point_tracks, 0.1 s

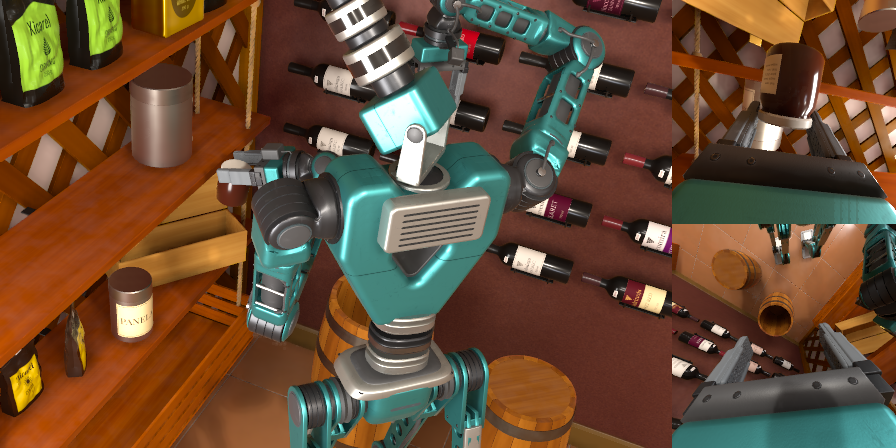R 179 -235 1626, -11 82 56, -92 13 -36, 94. L -206 -114 1684, -93 -5 36, -33 51 -79, 66. Camera 1962, 11 -82 -56
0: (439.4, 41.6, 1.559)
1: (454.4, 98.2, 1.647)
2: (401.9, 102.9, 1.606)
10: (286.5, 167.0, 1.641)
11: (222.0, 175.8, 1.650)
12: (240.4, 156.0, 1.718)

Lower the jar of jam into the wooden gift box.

0: (439.5, 41.6, 1.558)
1: (454.5, 98.2, 1.647)
2: (402.0, 102.9, 1.605)
10: (280.1, 190.7, 1.658)
11: (219.5, 192.8, 1.687)
12: (241.2, 176.6, 1.745)
